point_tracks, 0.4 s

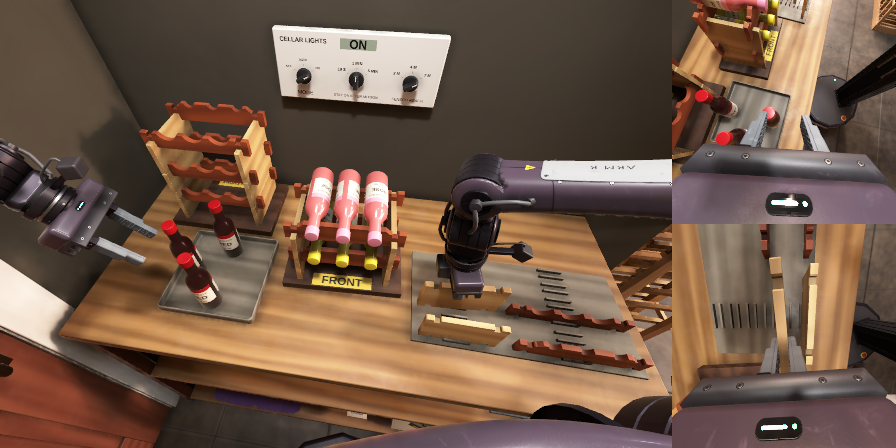R 249 136 641, 18 64 75, -8 77 -63, 11. L -337 36 541, 59 51 63, 2 77 -64, 48. Base. Head -12 50. Camera 724, 0 -64 -77
0: (463.4, 256.8, 0.551)
1: (454.8, 282.4, 0.651)
2: (457.3, 296.2, 0.631)
10: (62.3, 206.7, 0.465)
11: (133.4, 260.3, 0.520)
12: (148.1, 228.6, 0.563)
base: (0.000, 0.000, 0.000)
head: (-0.211, 0.874)

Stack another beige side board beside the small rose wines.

0: (441.2, 222.1, 0.505)
1: (434.2, 255.9, 0.604)
2: (438.6, 264.5, 0.591)
10: (62.3, 206.6, 0.466)
11: (133.3, 260.2, 0.521)
12: (148.0, 228.5, 0.564)
head: (-0.209, 0.874)
